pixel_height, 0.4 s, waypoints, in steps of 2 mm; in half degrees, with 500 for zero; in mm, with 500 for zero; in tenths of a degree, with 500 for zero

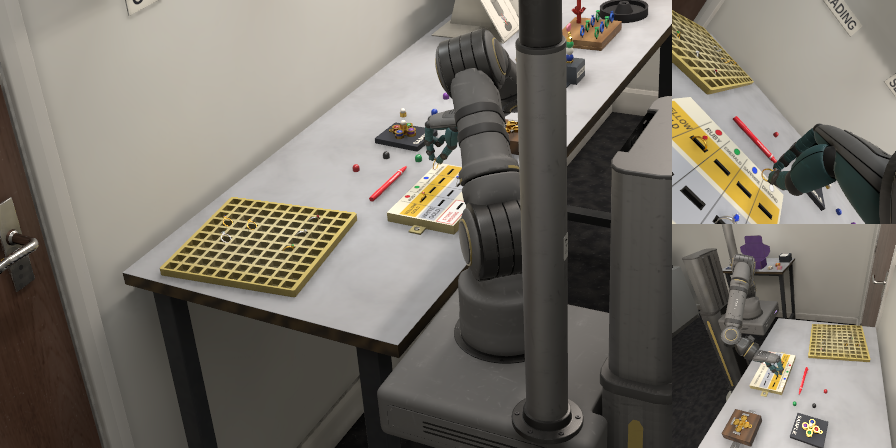R 82 934 1830, -24 96 17, -82 -29 49, 0, tips 13 31 104, 14 46 106, 5 37 61. Base. Camera 1844, -5 50 86, 99 11 0

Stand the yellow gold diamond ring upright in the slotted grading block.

R449155451501493494500t500502499i500497499m500500500 B500500500
